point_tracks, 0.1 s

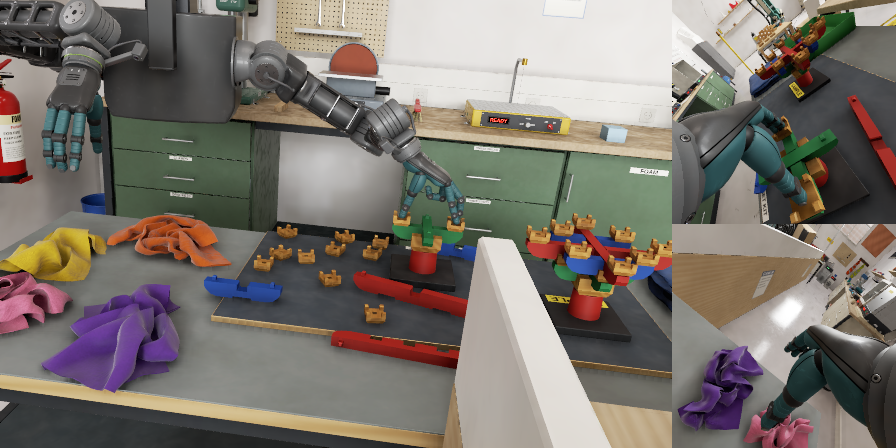R -407 -112 945, -7 94 34, 2 34 -94, 96, tips 15 -12 123, 21 106 124, 4 106 125, -13 107 122. L 202 -18 1262, -4 94 34, -99 -8 9, 96, tips 15 11 123, 23 -104 125, 7 -103 125, -10 -41 66. Base. Camera 549, 7 -94 -34
0: (77.8, 77.7, 0.905)
1: (96.5, 145.9, 1.000)
2: (69.1, 162.3, 0.891)
3: (0.015, -0.012, 0.123)
4: (0.021, 0.106, 0.124)
5: (0.004, 0.106, 0.125)
6: (-0.013, 0.107, 0.122)
10: (434.2, 160.2, 1.221)
11: (401.6, 212.4, 1.267)
12: (455.7, 216.6, 1.256)
13: (0.015, 0.011, 0.123)
14: (0.023, -0.104, 0.125)
15: (0.007, -0.103, 0.125)
16: (-0.010, -0.041, 0.066)
base: (0.000, 0.000, 0.000)

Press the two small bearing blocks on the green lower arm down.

0: (77.4, 77.7, 0.905)
1: (96.0, 145.7, 1.001)
2: (68.6, 162.2, 0.892)
10: (434.0, 162.9, 1.224)
11: (400.6, 214.3, 1.271)
12: (454.5, 219.2, 1.261)
13: (0.016, 0.007, 0.124)
15: (0.006, -0.104, 0.127)
